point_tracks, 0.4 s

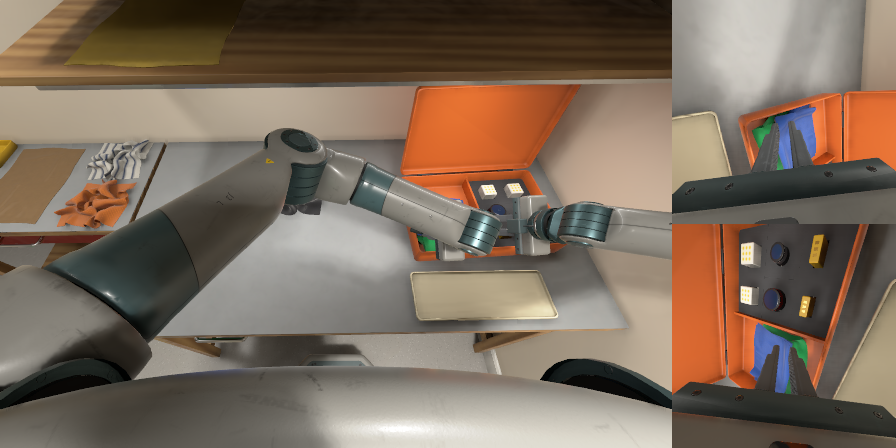R 413 4 761, -16 1 99, 6 100 0, 18. L 248 13 755, 0 0 100, -6 -100 0, 18. Base. Head 0 58. Camera 1538, 0 -53 -85
0: (522.1, 224.3, 0.643)
1: (485.6, 217.5, 0.761)
2: (486.4, 231.3, 0.761)
10: (443.6, 229.1, 0.635)
11: (426.2, 221.0, 0.755)
12: (427.0, 234.9, 0.755)
base: (0.000, 0.000, 0.000)
head: (0.000, 1.014)

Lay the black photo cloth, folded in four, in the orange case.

0: (525.6, 220.8, 0.631)
1: (488.0, 214.4, 0.750)
2: (488.9, 228.4, 0.750)
10: (445.7, 226.2, 0.624)
11: (427.6, 218.4, 0.744)
12: (428.4, 232.4, 0.744)
head: (-0.003, 1.013)
